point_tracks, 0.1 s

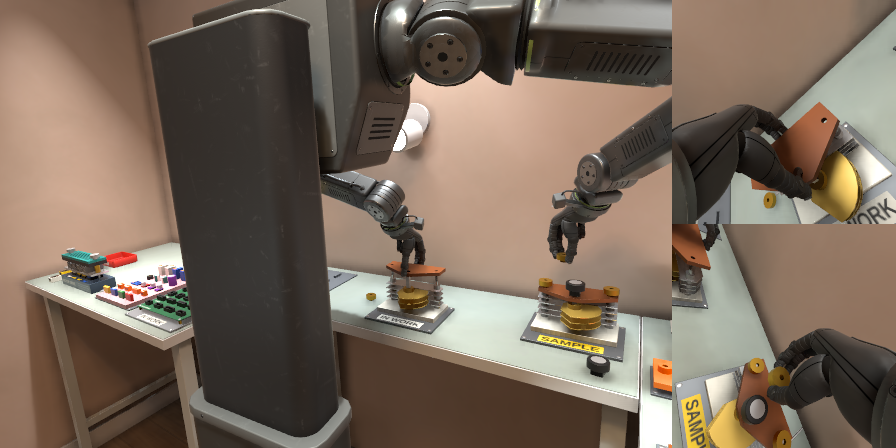R 459 63 814, 8 98 21, 0 -21 98, 19, tips 13 23 104, 20 55 105, 6 55 105, -9 36 47, -18 35 43. L 183 102 971, 6 97 21, -60 21 -78, 65, tips 12 1 106, 20 -77 106, 5 -77 105, -8 -36 47, -18 -35 43. Base. Camera 425, -8 -98 -20
0: (565.6, 195.3, 0.790)
1: (568.7, 257.1, 0.795)
2: (557.9, 251.6, 0.834)
3: (0.013, 0.023, 0.104)
4: (0.020, 0.055, 0.105)
5: (0.006, 0.055, 0.105)
6: (-0.009, 0.036, 0.047)
7: (-0.018, 0.035, 0.043)
10: (409.9, 216.6, 0.945)
11: (402.9, 270.9, 0.938)
12: (418.9, 260.5, 1.004)
13: (0.012, 0.001, 0.106)
14: (0.020, -0.077, 0.106)
15: (0.005, -0.077, 0.105)
16: (-0.008, -0.036, 0.047)
17: (-0.018, -0.035, 0.043)
base: (0.000, 0.000, 0.000)

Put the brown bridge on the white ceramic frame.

0: (565.8, 195.3, 0.790)
1: (566.6, 256.0, 0.802)
2: (560.0, 252.6, 0.826)
3: (0.014, 0.036, 0.101)
4: (0.019, 0.048, 0.103)
5: (0.005, 0.049, 0.103)
6: (-0.009, 0.035, 0.047)
7: (-0.018, 0.035, 0.042)
10: (410.1, 219.7, 0.947)
11: (404.5, 273.0, 0.945)
12: (417.8, 264.2, 1.000)
13: (0.013, -0.014, 0.108)
14: (0.020, -0.069, 0.106)
15: (0.005, -0.070, 0.105)
16: (-0.008, -0.035, 0.047)
